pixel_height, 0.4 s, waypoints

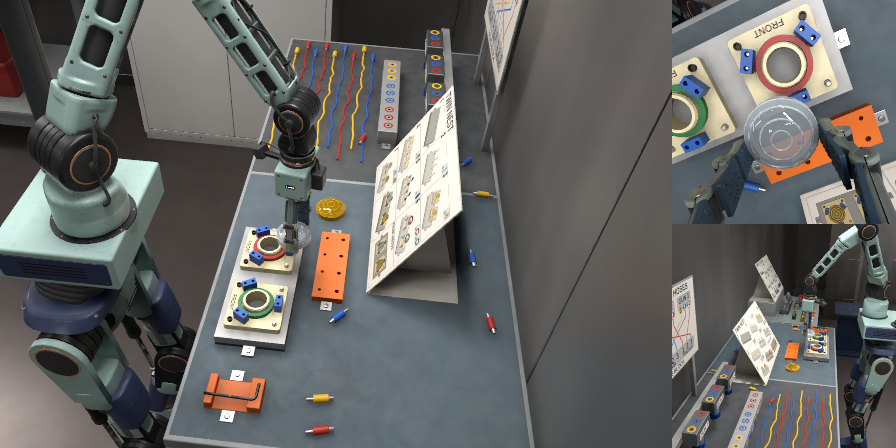R -38 866 862, 0 100 -1, 24 1 97, 68. Base. Camera 1001, 3 70 71, 100 -4 0

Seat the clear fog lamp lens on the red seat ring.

R274231097500484502485
